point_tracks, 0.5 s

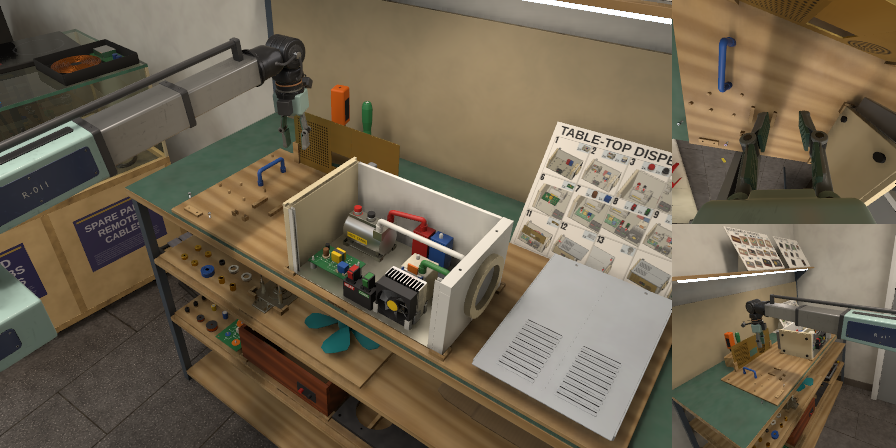R -101 -208 1377, 7 81 58, 94 15 -31, 38. Base. Camera 829, -2 -80 -60
0: (289.5, 95.5, 1.307)
1: (284.6, 139.4, 1.386)
2: (305.7, 141.7, 1.368)
base: (0.000, 0.000, 0.000)

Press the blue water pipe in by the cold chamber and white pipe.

0: (265.1, 104.8, 1.405)
1: (261.7, 143.2, 1.491)
2: (277.6, 149.1, 1.462)
